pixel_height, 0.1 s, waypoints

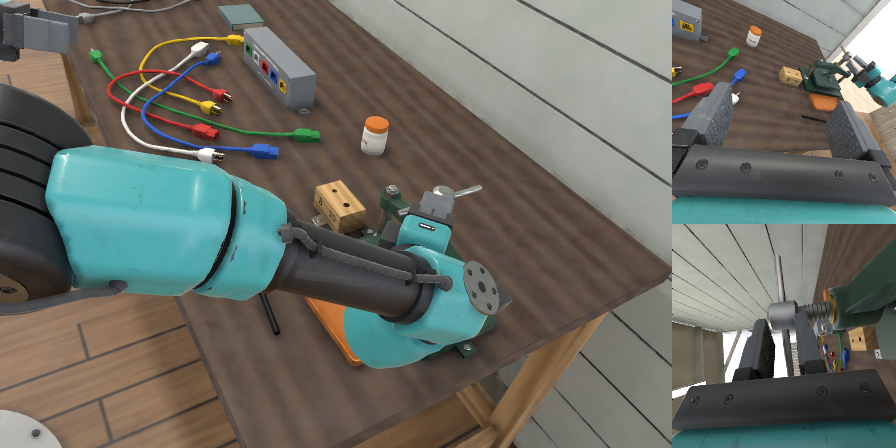R 176 433 508, 35 0 93, 1 100 -1, 24. L -340 349 725, 96 18 21, 26 -31 -91, 94. Camera 614, 8 67 73, 99 -11 0

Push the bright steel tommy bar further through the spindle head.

R429223180500498501540 L063032265
